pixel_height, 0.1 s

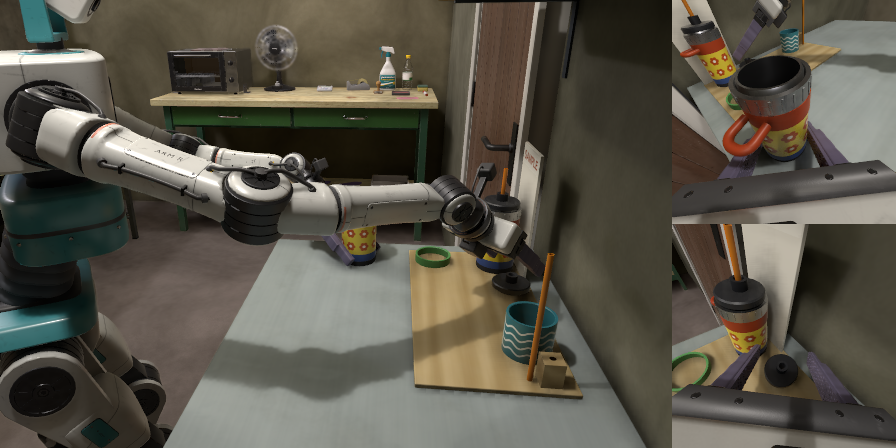R 332 418 839, 62 63 47, 60 0 -80, 86. L 51 471 982, 57 58 -58, -72 0 -70, 73. Camera 489, 0 38 93, 100 1 0

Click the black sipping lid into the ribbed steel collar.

R513264059500500499464 L360252018500500500494
